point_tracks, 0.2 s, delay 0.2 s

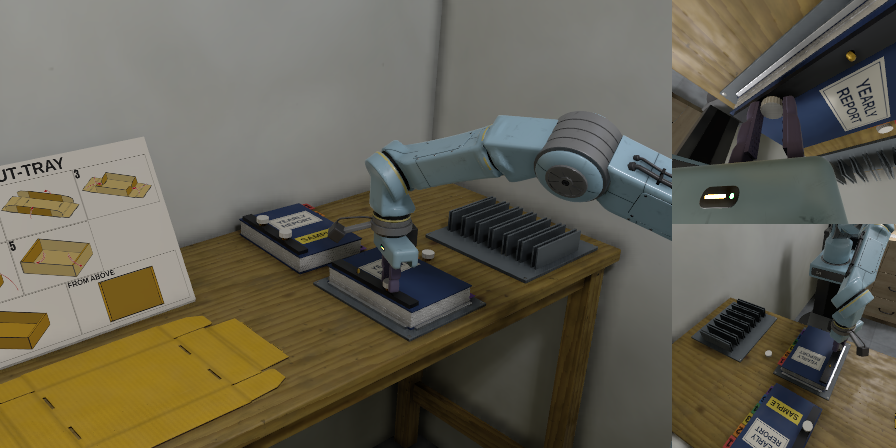R 89 91 1424, -3 91 40, -28 -40 88, 23. Base. Camera 1531, 3 -91 -41
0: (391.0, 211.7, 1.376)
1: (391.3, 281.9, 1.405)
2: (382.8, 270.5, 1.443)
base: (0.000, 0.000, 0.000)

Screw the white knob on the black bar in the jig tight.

0: (397.4, 212.4, 1.376)
1: (387.5, 280.8, 1.410)
2: (398.0, 272.6, 1.440)
